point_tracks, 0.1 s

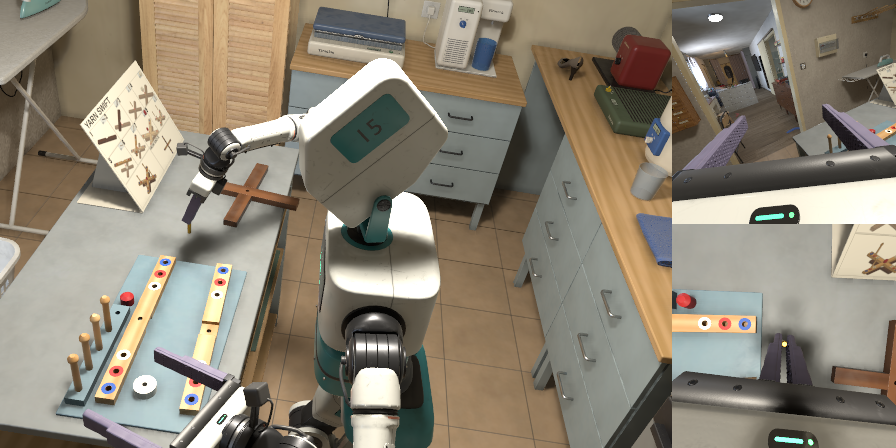R -381 -19 1637, -46 65 60, 20 -58 79, 8. L -285 225 873, -90 -31 32, 43 -43 80, 128. Base. Camera 1151, 13 -78 -61
0: (203.6, 183.7, 1.565)
1: (185.9, 218.8, 1.626)
2: (190.1, 212.5, 1.648)
10: (200.9, 421.3, 0.834)
11: (163.5, 354.2, 0.932)
12: (89.4, 422.1, 0.814)
base: (0.000, 0.000, 0.000)

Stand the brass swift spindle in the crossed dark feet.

0: (214.5, 174.7, 1.603)
1: (197.9, 207.3, 1.672)
2: (201.6, 203.2, 1.688)
10: (200.9, 421.4, 0.834)
11: (163.5, 354.4, 0.931)
12: (89.4, 422.4, 0.813)
